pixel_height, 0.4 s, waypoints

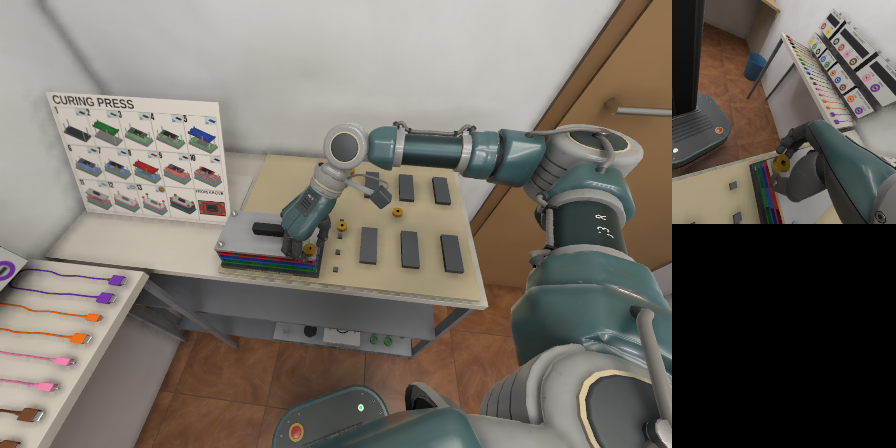R -53 462 280, 0 100 0, -78 0 -63, 30, tips 15 25 125, 24 69 125, 6 70 125, -10 40 62, -22 39 58. Base. Head -17 53. Camera 571, 0 80 59, 100 0 0

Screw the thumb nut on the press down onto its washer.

R309247108500391499490t500505499i499496499m500497499r500500503l500500500 B500500500 E500500
